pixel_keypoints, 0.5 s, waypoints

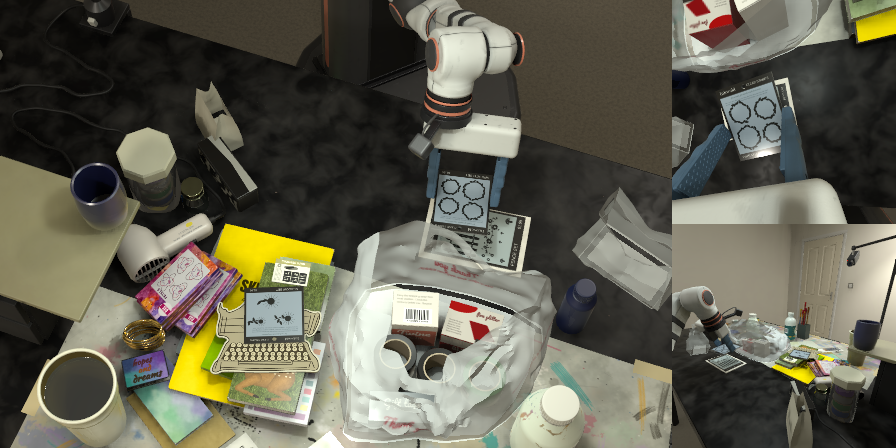R 141 -51 1572, -6 82 56, -99 -14 9, 77. Camera 1469, -1 -46 -89

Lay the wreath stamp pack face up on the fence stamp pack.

R626364511647474515584464513
